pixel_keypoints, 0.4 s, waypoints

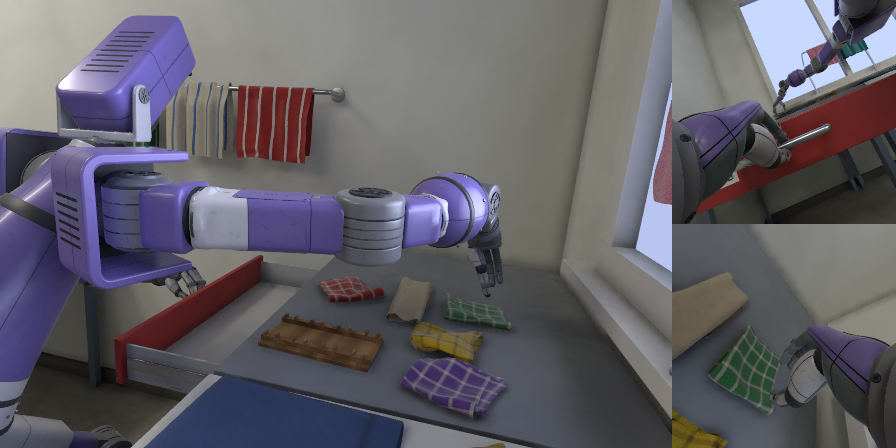R 314 128 904, 23 97 12, 32 -19 93, 45, tips 15 17 124, 21 77 125, 4 77 125, -12 77 122. L -373 201 1134, 60 74 -31, -66 67 32, 0, tips 14 -44 123, 21 -55 125, 4 -50 123, -13 -48 121. Base. Camera 1157, 6 -98 -21

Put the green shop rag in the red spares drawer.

R646504481636594498641583488t500500500 L336559500356615500360608500t501483492i498509497m500501500r500499500 B500500500
